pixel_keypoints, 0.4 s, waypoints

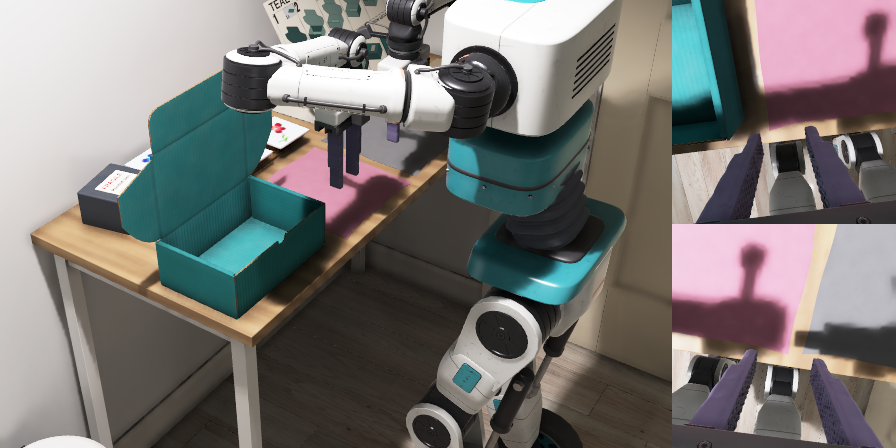R 133 -193 2000, 0 82 57, 55 -48 69, 56. L 16 -93 1855, 0 82 57, 54 -48 69, 44. Base. Camera 1106, 0 -82 -57

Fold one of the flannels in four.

R567325513558411516571394509 L513388519520460516504478520 B500500500
